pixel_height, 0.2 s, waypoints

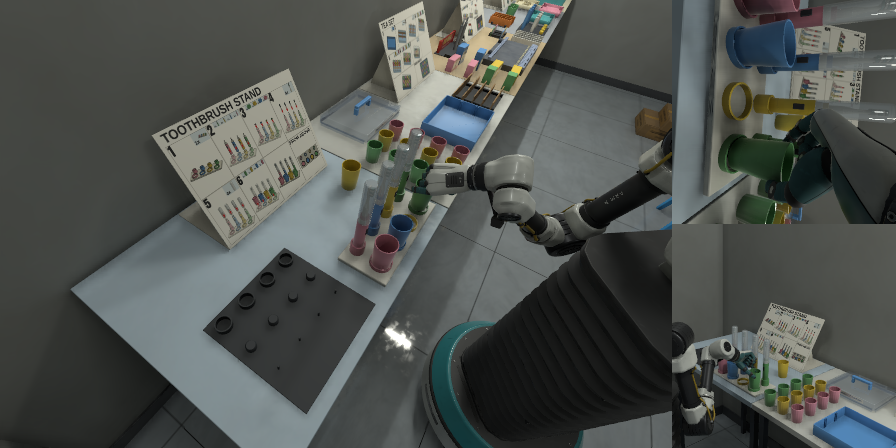R 284 552 616, -13 71 69, -99 -1 -17, 31, tips 15 15 124, 15 77 125, 6 45 63, -10 42 56, -22 42 51. Base. Camera 643, 6 76 65, 100 -8 0

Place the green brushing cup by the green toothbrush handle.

R424189084500500500485t501512499i501488498m500500500r500500501l500500500 B500500500
